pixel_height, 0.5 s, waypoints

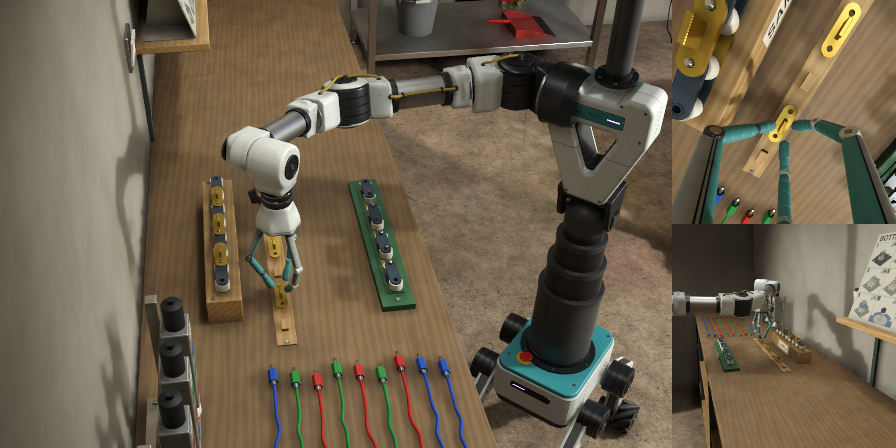R -110 1134 1273, 0 100 0, 99 0 15, 26, tips 0 -20 200, 17 10 200, -16 10 199. Base. Camera 1185, 0 61 79, 100 0 0

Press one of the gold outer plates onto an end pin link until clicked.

R281289030500501500490t500507499i494497499m504497499 B500500500
